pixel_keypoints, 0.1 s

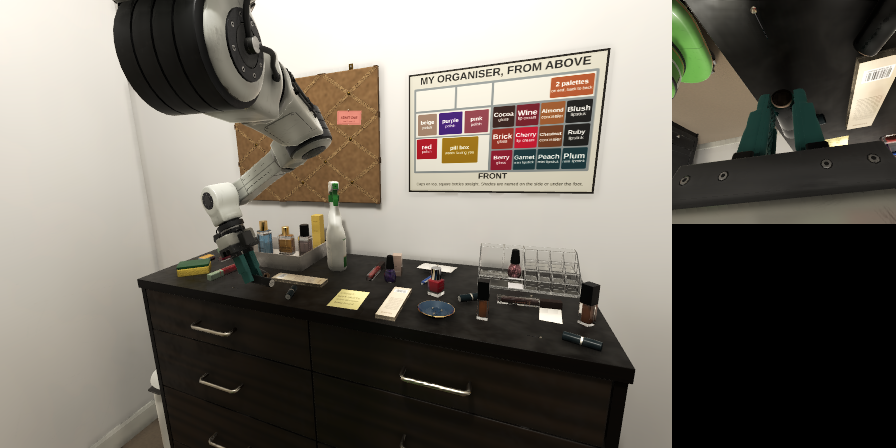R -221 137 895, 40 92 -1, 51 -21 83, 22. Base. Camera 361, -5 -98 -22

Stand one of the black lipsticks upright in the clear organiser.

R416495481424563488435558477 B500500500
